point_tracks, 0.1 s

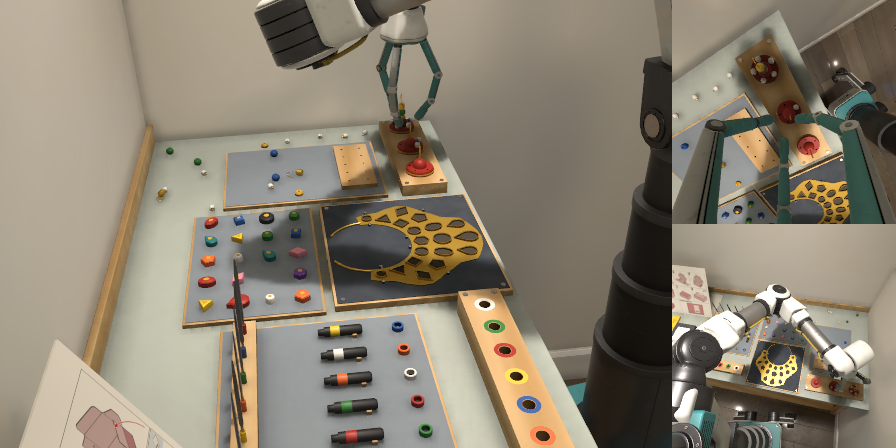R 127 -203 1393, 5 85 52, 59 40 -70, 36, tips 0 -24 200, 22 13 200, -21 13 200. Base. Camera 658, -4 -85 -53
0: (403.1, 51.4, 1.331)
1: (393.1, 109.5, 1.413)
2: (413.0, 118.5, 1.374)
3: (0.000, -0.024, 0.200)
4: (0.022, 0.013, 0.200)
5: (-0.021, 0.013, 0.200)
base: (0.000, 0.000, 0.000)

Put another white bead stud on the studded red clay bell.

0: (365.2, 50.6, 1.326)
1: (358.7, 109.9, 1.405)
2: (374.5, 117.1, 1.373)
3: (0.000, -0.019, 0.200)
4: (0.016, 0.010, 0.200)
5: (-0.016, 0.010, 0.200)
